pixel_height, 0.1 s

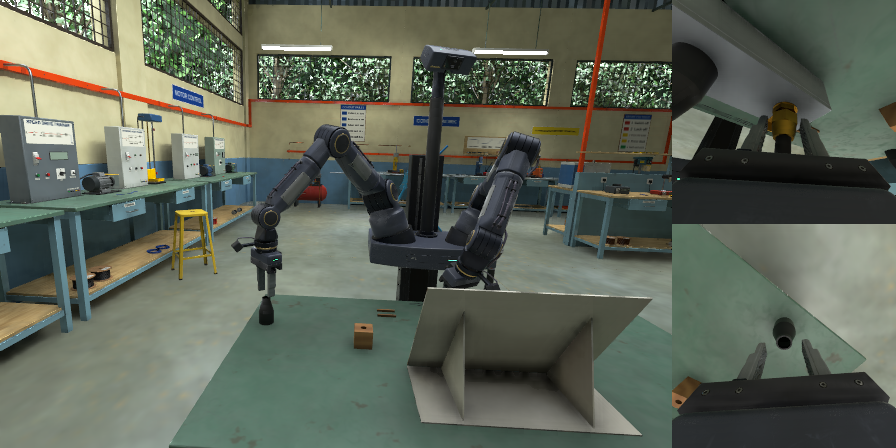R -197 410 1023, 0 100 0, -63 0 78, 50. L 336 414 992, -23 88 42, -87 0 -48, 46. Base. Camera 515, 1 19 98, 100 -3 0

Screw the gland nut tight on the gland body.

R265288106 L445299102499500500460 B500500500
